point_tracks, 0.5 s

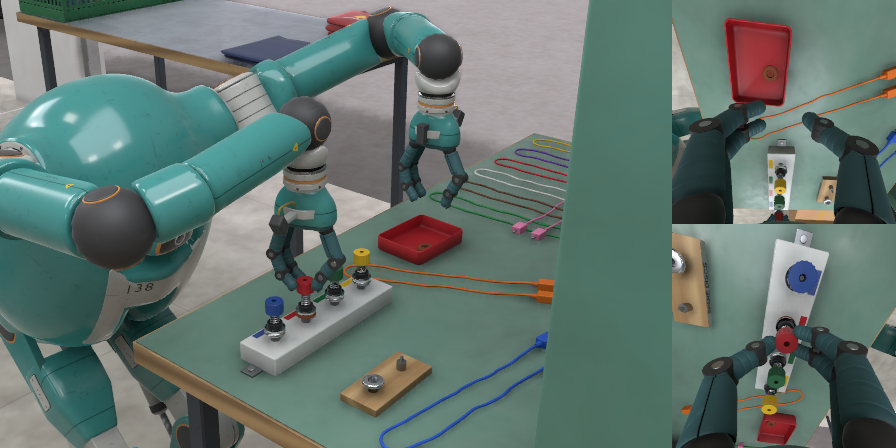R -41 80 1253, 0 90 43, -91 -18 38, 16, tips 0 -16 144, 12 18 146, -12 16 145. L 160 -49 1465, 0 91 42, 76 27 -59, 40, tips 0 29 145, 12 -28 146, -12 -28 146. Base. Camera 704, 0 -91 -42
0: (304.6, 201.9, 1.202)
1: (317.3, 281.0, 1.246)
2: (295.1, 276.0, 1.260)
3: (0.000, -0.016, 0.144)
4: (0.012, 0.018, 0.146)
5: (-0.012, 0.016, 0.145)
10: (434.0, 125.3, 1.414)
11: (445.5, 198.2, 1.447)
12: (415.9, 189.2, 1.482)
13: (0.000, 0.029, 0.145)
14: (0.012, -0.028, 0.146)
15: (-0.012, -0.028, 0.146)
base: (0.000, 0.000, 0.000)

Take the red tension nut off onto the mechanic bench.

0: (304.5, 200.2, 1.201)
1: (312.6, 275.1, 1.257)
2: (299.7, 278.6, 1.248)
3: (0.000, -0.003, 0.139)
4: (0.012, 0.007, 0.142)
5: (-0.012, 0.008, 0.143)
10: (433.8, 125.6, 1.414)
11: (445.3, 198.5, 1.447)
12: (415.7, 189.4, 1.482)
14: (0.012, -0.027, 0.146)
15: (-0.012, -0.027, 0.146)
